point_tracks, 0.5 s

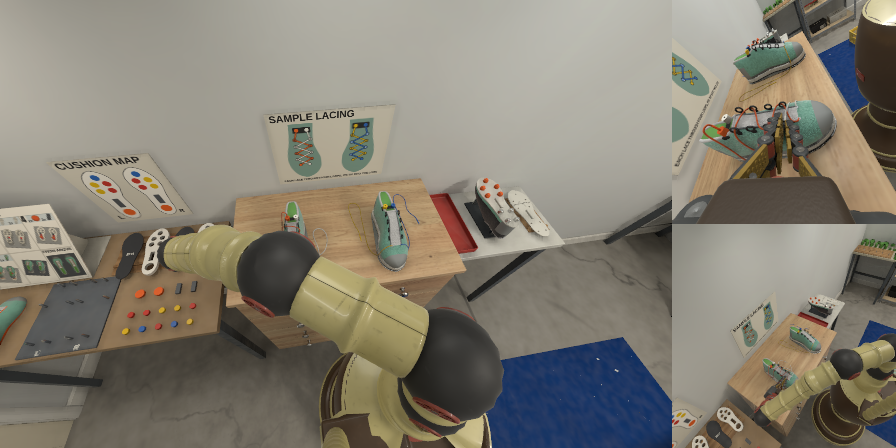R -168 86 778, 78 5 62, 9 98 -19, 3. Camera 1732, 1 -58 -82
0: (242.1, 251.1, 0.703)
1: (280.9, 246.8, 0.780)
2: (281.2, 254.1, 0.776)

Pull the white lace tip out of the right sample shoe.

0: (239.0, 250.7, 0.701)
1: (278.2, 246.8, 0.778)
2: (278.5, 253.3, 0.774)
